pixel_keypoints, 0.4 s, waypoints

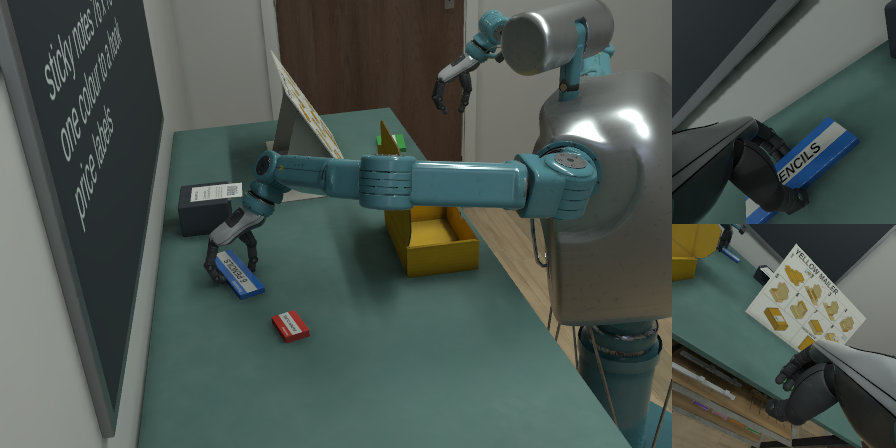R 299 -297 1908, 7 89 45, -100 5 5, 25, tips 15 27 125, 21 66 125, 4 67 125. L -204 94 1486, 5 89 45, 88 -25 40, 50, tips 15 -10 124, 21 -76 125, 4 -74 125. Base. Camera 1582, -6 -89 -46

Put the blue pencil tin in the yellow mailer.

R615257500625325500604327500t499501499i500500500m500501501 L391489500410565497385575502t501478498i499515497m500507498 B500500500
